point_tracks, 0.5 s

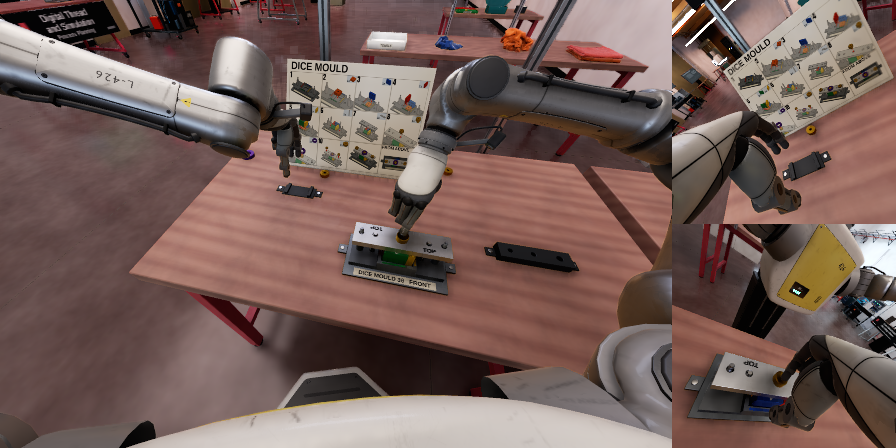R 156 -4 474, -1 65 76, -57 62 -53, 25, tips 14 22 134, 16 79 135, 6 47 80, -11 44 71. L -108 -152 540, 0 65 76, -6 76 -64, 63, tips 12 -11 134, 26 -91 136, 7 -91 135, -11 -44 71. Base. Camera 468, 0 -64 -76
0: (426.8, 175.0, 0.383)
1: (412.7, 214.6, 0.486)
2: (404.4, 227.6, 0.462)
3: (0.014, 0.022, 0.134)
4: (0.016, 0.079, 0.135)
5: (0.006, 0.047, 0.080)
6: (-0.011, 0.044, 0.071)
10: (280.8, 108.5, 0.448)
11: (286.7, 170.7, 0.513)
12: (293.3, 150.5, 0.566)
13: (0.012, -0.011, 0.134)
14: (0.026, -0.091, 0.136)
15: (0.007, -0.091, 0.135)
16: (-0.011, -0.044, 0.071)
base: (0.000, 0.000, 0.000)

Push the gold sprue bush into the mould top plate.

0: (423.4, 182.8, 0.396)
1: (410.9, 219.1, 0.500)
2: (402.4, 232.5, 0.476)
4: (0.016, 0.081, 0.136)
5: (0.006, 0.047, 0.079)
6: (-0.011, 0.044, 0.070)
10: (280.8, 108.5, 0.449)
11: (286.6, 170.7, 0.513)
12: (293.3, 150.5, 0.567)
14: (0.026, -0.090, 0.136)
